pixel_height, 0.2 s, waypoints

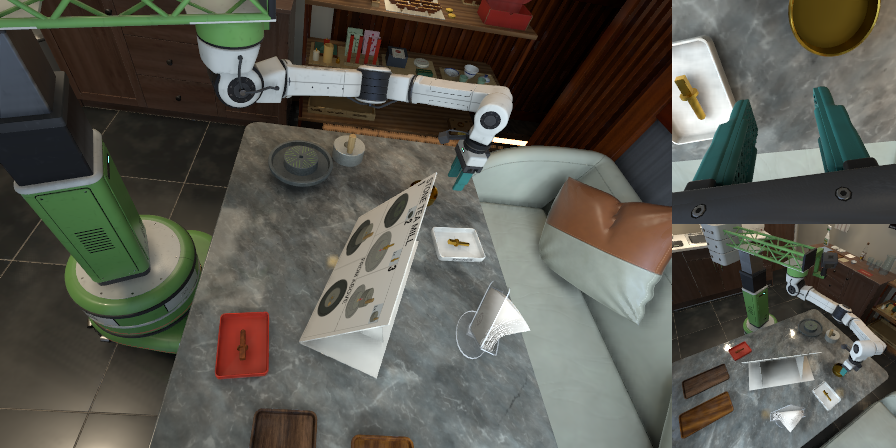R 442 661 731, 0 100 0, -4 0 100, 45. Base. Camera 805, 10 78 62, 99 -13 0

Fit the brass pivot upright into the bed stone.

R455179144 B522483500
